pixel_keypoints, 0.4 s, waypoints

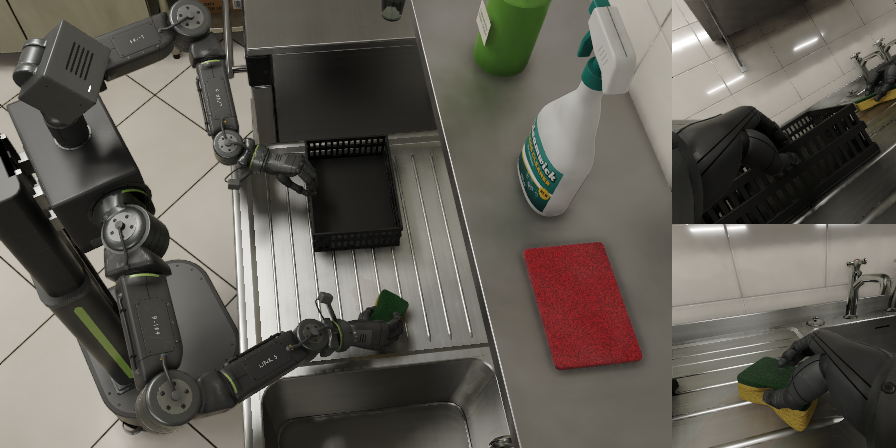R 105 191 1410, 41 -27 87, 90 25 -35, 36, tips 15 12 105, 17 58 105, 3 63 106, -11 61 103, -23 58 92. L -60 -74 1502, 59 63 51, -78 27 57, 3, tips 13 -31 104, 17 -48 105, 4 -44 105, -11 -42 102, -23 -43 92. Camera 1348, 2 -49 -87

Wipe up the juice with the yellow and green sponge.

R514677478521634479540638485t497508499i500500500m500496499r500498500l500498500 L439395500469451498475448501t499485494i500511496m500503498r500500500l500500500
